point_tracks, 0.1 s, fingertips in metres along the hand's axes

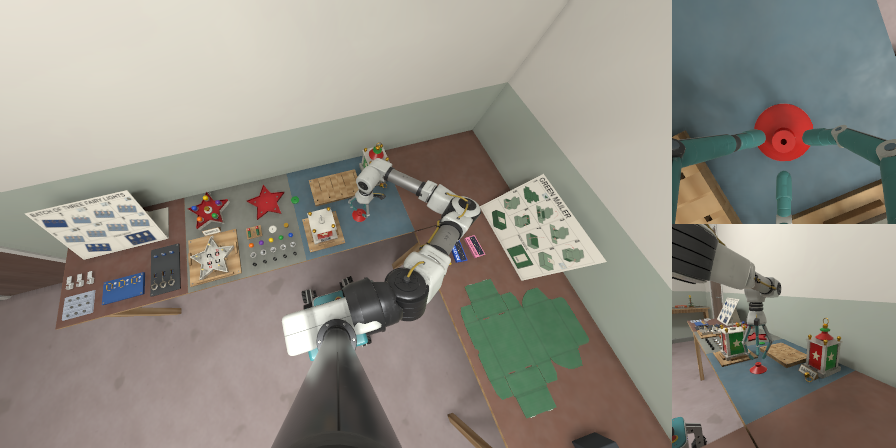R 133 -73 1171, 1 36 93, -64 72 -27, 42, tips 0 -27 199, 23 14 199, -24 14 199. Base. Camera 1141, 0 -36 -93
0: (362.7, 198.3, 1.059)
1: (363.9, 204.8, 1.180)
2: (356.7, 213.1, 1.163)
3 thumb: (0.000, -0.027, 0.199)
4 index: (0.023, 0.014, 0.199)
5 middle: (-0.024, 0.014, 0.199)
base: (0.000, 0.000, 0.000)

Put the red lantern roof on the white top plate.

0: (362.2, 199.3, 1.069)
1: (363.5, 205.6, 1.189)
2: (356.3, 213.9, 1.173)
3 thumb: (0.000, -0.026, 0.199)
